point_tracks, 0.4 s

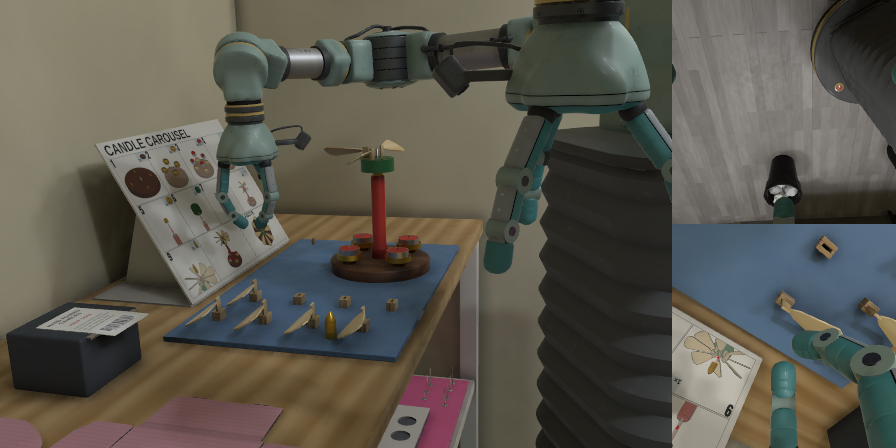R -131 -9 1144, 5 97 23, -20 24 -95, 83, tips 0 -119 120, 13 7 147, -13 7 147. L 173 6 536, 4 97 23, -15 -22 96, 142, tips 0 82 147, 71 -41 147, -71 -41 147. Base. Camera 389, -4 -97 -23
0: (245.8, 140.9, 1.117)
1: (261.5, 210.0, 1.193)
2: (241.1, 225.0, 1.095)
3: (0.000, -0.119, 0.120)
4: (0.013, 0.007, 0.147)
5: (-0.013, 0.007, 0.147)
10: (575.3, 64.0, 0.509)
11: (526.0, 208.6, 0.614)
12: (629.1, 260.3, 0.458)
13: (0.000, 0.082, 0.147)
14: (0.071, -0.041, 0.147)
15: (-0.071, -0.041, 0.147)
base: (0.000, 0.000, 0.000)

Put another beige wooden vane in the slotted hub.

0: (248.3, 199.9, 1.135)
1: (266.0, 264.4, 1.211)
2: (240.1, 283.6, 1.115)
3: (0.000, -0.120, 0.119)
5: (-0.012, 0.007, 0.147)
10: (575.0, 63.8, 0.509)
11: (526.0, 208.3, 0.615)
12: (628.9, 259.8, 0.459)
